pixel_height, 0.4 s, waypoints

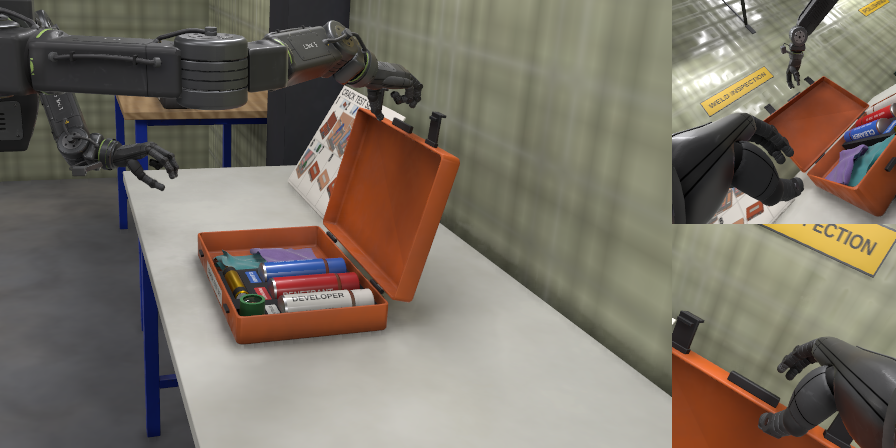R 118 259 1418, 25 86 44, 86 -41 31, 48, tips 13 9 104, 20 70 105, 5 70 105, -8 34 56, -18 33 50. L -324 460 1585, 74 66 -12, -65 75 11, 24, tips 13 -21 104, 20 -57 105, 5 -58 105, -8 -34 55, -18 -32 50. Base. Camera 607, 2 32 95, 100 -5 0

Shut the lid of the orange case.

R405102348488519512499t500499500m500501500r500500500l500500500 L165178147500500500501t500500501r500500500l501500499 B500500500
